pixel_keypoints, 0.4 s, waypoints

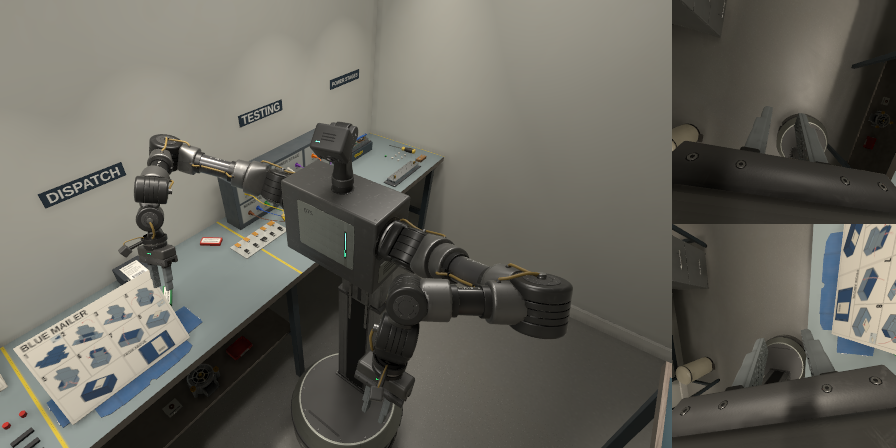R -516 181 1142, 5 96 27, -89 -8 45, 44. L 83 399 819, -17 90 41, -80 -36 47, 30. Base. Camera 1231, 0 -79 -61

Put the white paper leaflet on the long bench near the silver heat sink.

R279534537289593518280589528 L550715499 B500500500
